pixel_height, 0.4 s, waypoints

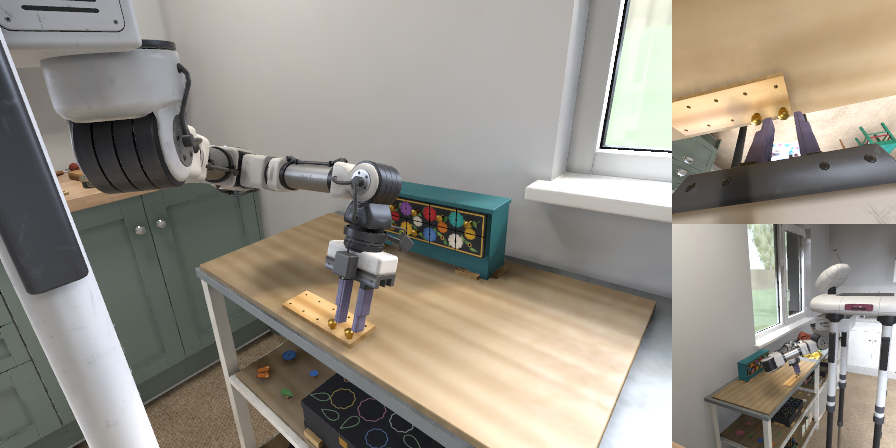R -7 370 516, -24 94 -23, 70 0 -72, 28. Base. Camera 427, -3 36 93, 100 8 0

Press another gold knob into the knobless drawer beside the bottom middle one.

R350326043 B500500500
